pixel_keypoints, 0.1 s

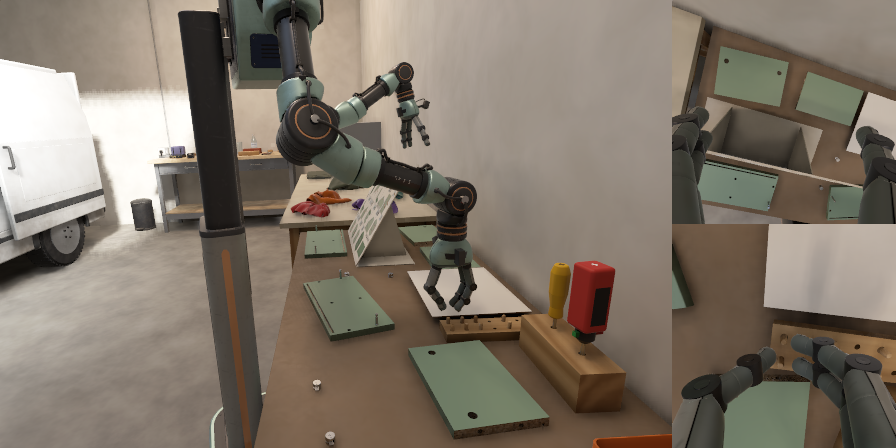R 244 170 841, 4 97 26, 98 -9 18, 13, tips 0 -16 145, 12 14 147, -12 15 147. L 283 -285 1372, 27 94 22, 27 15 -95, 126, tips 0 75 145, 12 -74 147, -12 -74 147. Base. Camera 458, -4 -97 -25

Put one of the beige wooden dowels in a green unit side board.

R614546500604626499620622501t500500500i500501500m500500499 L571327500 B500500500
